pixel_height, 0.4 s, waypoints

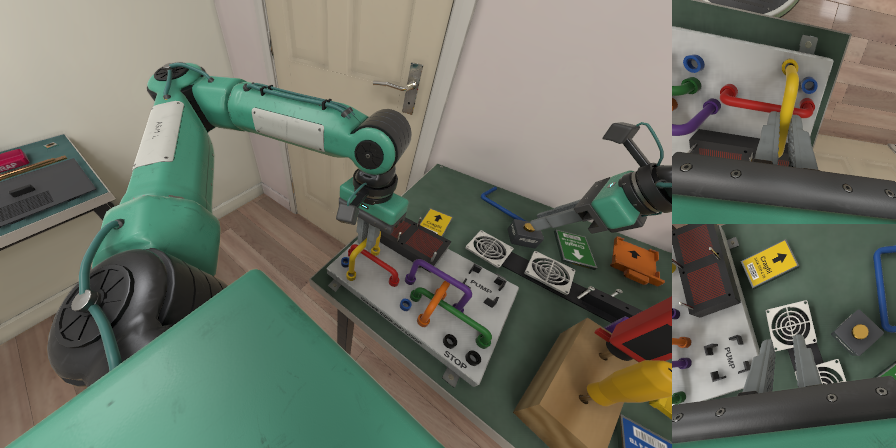R 390 329 330, -35 84 41, 78 2 63, 20. L 61 375 322, 0 100 -1, -75 0 66, 10. Base. Camera 476, 0 71 70, 100 0 0

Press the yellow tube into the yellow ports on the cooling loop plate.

R537206110498509498500 L365241097500500500490 B500500500
